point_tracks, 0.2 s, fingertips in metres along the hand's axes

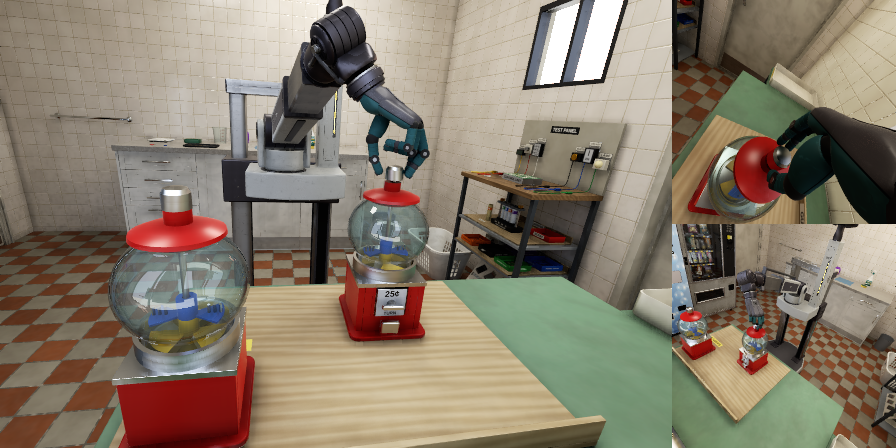R 103 -99 580, -6 95 32, 99 9 -8, 37, tips 15 21 122, 24 74 123, 6 74 123, -8 31 78, -18 32 70. Base. Camera 401, 6 -95 -32
0: (401.4, 95.3, 0.541)
1: (377.0, 166.3, 0.582)
2: (409.4, 168.7, 0.577)
3 thumb: (0.015, 0.021, 0.122)
4 index: (0.024, 0.074, 0.123)
5 middle: (0.006, 0.074, 0.123)
6 ring: (-0.008, 0.031, 0.078)
7 little: (-0.018, 0.032, 0.070)
base: (0.000, 0.000, 0.000)

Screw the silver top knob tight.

0: (401.3, 95.4, 0.541)
1: (377.8, 166.5, 0.582)
2: (408.5, 168.7, 0.577)
3 thumb: (0.015, 0.024, 0.122)
4 index: (0.023, 0.074, 0.123)
5 middle: (0.006, 0.072, 0.123)
6 ring: (-0.008, 0.031, 0.077)
7 little: (-0.018, 0.033, 0.070)
